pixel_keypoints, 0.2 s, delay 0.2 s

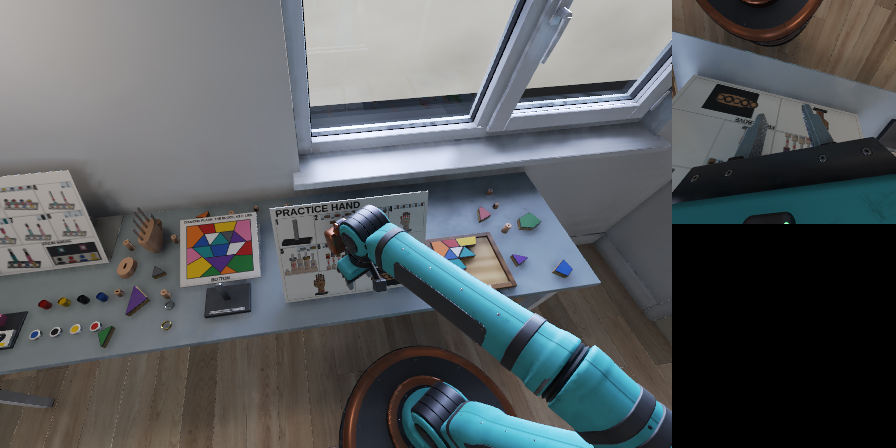R 61 141 815, 1 57 82, -81 48 -33, 49. Camera 898, 1 -58 -82

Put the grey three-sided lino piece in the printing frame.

R477553494483570503475604484
